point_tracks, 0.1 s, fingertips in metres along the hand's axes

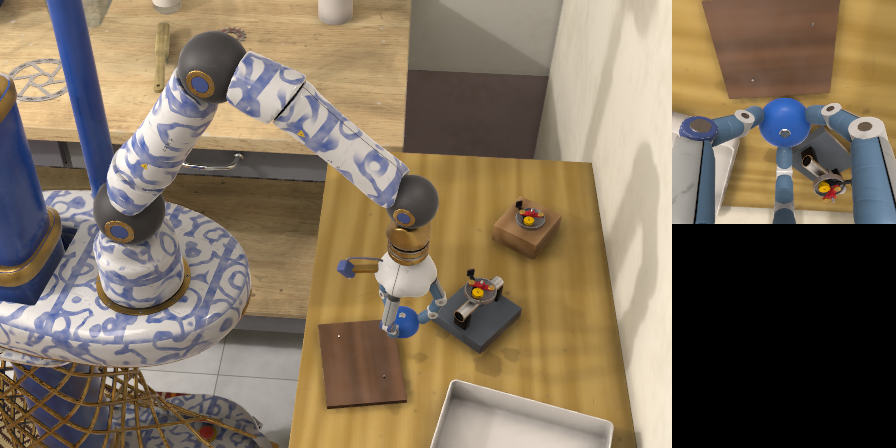R 104 146 1496, 0 70 71, 47 -63 62, 47, tips 0 -30 146, 28 16 146, -27 16 146. Base. Camera 2143, 0 -71 -71
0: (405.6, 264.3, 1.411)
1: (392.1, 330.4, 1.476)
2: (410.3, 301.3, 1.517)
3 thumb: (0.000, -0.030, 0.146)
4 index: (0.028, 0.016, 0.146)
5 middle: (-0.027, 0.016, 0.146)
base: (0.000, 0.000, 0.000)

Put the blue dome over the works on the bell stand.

0: (429.1, 248.3, 1.417)
1: (423.4, 313.1, 1.485)
2: (424.2, 287.8, 1.521)
3 thumb: (0.000, -0.018, 0.142)
4 index: (0.012, 0.007, 0.140)
5 middle: (-0.011, 0.006, 0.140)
